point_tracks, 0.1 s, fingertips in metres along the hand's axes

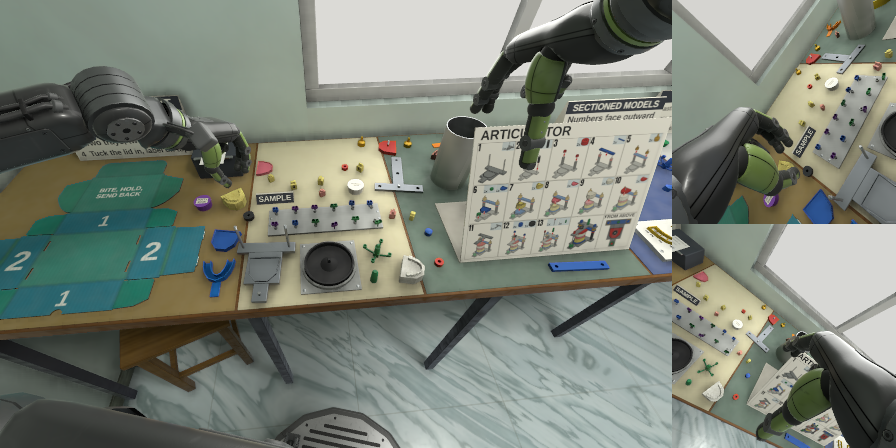R 203 -116 359, 0 64 77, -10 -76 64, 96, tips 15 -12 123, 24 105 124, 6 106 125, -10 40 66, -21 39 60. L -190 -94 549, 4 58 81, -43 74 -52, 27, tips 15 -26 125, 23 -68 126, 6 -67 126, -10 -40 66, -22 -39 60. Base. Camera 561, 0 -64 -77
0: (560.5, 8.7, 0.267)
1: (527.3, 157.0, 0.321)
2: (482.7, 103.3, 0.396)
3 thumb: (0.015, -0.012, 0.123)
4 index: (0.024, 0.105, 0.124)
5 middle: (0.006, 0.106, 0.125)
6 ring: (-0.010, 0.040, 0.066)
7 little: (-0.021, 0.039, 0.060)
10: (207.7, 115.4, 0.452)
11: (224.7, 180.8, 0.537)
12: (240.1, 164.2, 0.561)
13 thumb: (0.015, -0.026, 0.125)
14 index: (0.023, -0.068, 0.126)
15 middle: (0.006, -0.067, 0.126)
16 ring: (-0.010, -0.040, 0.066)
17 little: (-0.022, -0.039, 0.060)
base: (0.000, 0.000, 0.000)

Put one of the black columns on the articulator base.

0: (560.7, 8.6, 0.267)
1: (527.4, 156.9, 0.321)
2: (482.8, 103.1, 0.396)
4 index: (0.023, 0.106, 0.124)
10: (203.5, 100.9, 0.454)
11: (222.3, 167.9, 0.540)
12: (234.2, 150.7, 0.566)
15 middle: (0.006, -0.068, 0.126)
17 little: (-0.021, -0.039, 0.060)
